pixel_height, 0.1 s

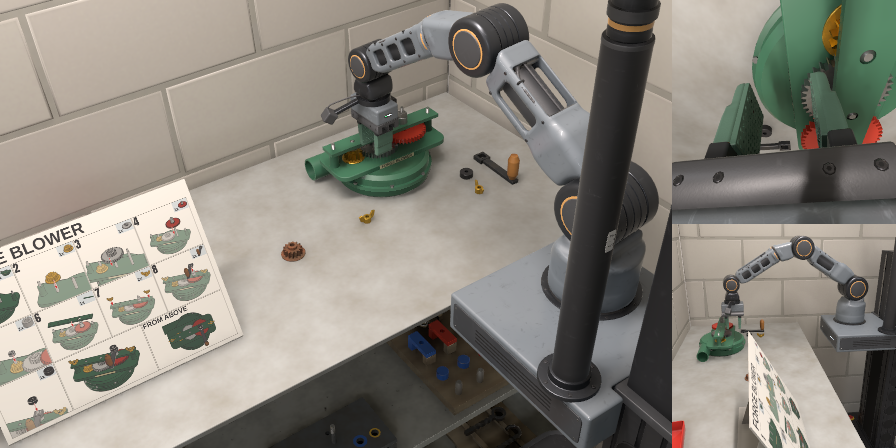R 22 880 1387, 0 100 1, -56 0 83, 42. Base. Camera 1015, -4 62 78, 100 7 0

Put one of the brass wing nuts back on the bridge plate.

R372163113500496500494 B500500500
